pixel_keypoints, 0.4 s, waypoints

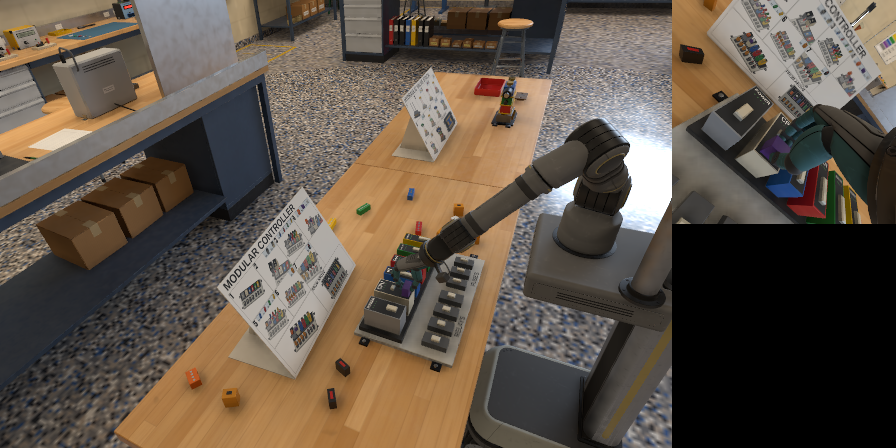R 180 162 1076, 5 80 60, -91 -21 36, 12, tips 11 26 104, 15 50 105, 3 51 104. Base. Camera 889, -7 -80 -60

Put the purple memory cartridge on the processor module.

R571539500574594502566591498t502512496i501491497m500496499 B500499500
